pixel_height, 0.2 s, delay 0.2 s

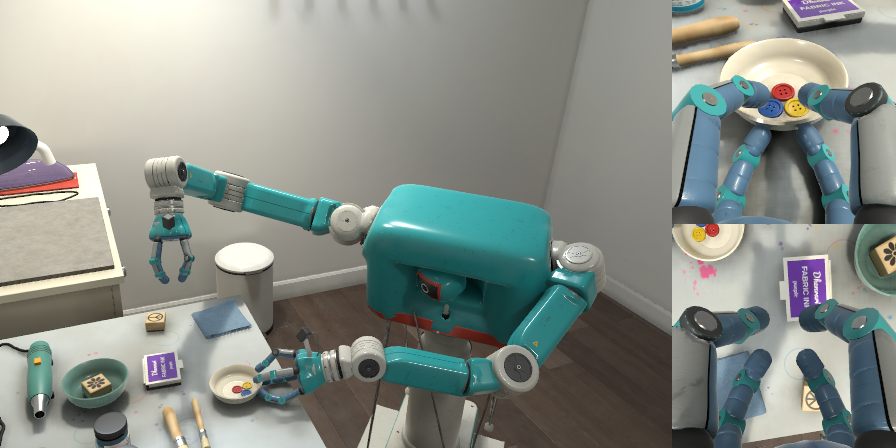R -301 615 1025, 13 87 -48, -84 35 41, 30, tips 0 -22 123, 22 0 123, 0 22 123, -22 0 123. L -107 774 910, -96 27 -3, -21 -68 70, 31, tips 0 22 123, 22 0 123, 0 -22 123, -22 0 123. Camera 807, 2 42 91, 100 -5 0

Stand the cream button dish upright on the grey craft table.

R172276192500500500501t500500500i500500500m500500500r500500500 L256378034500500500499t500500500i500500500m500500500r500500500
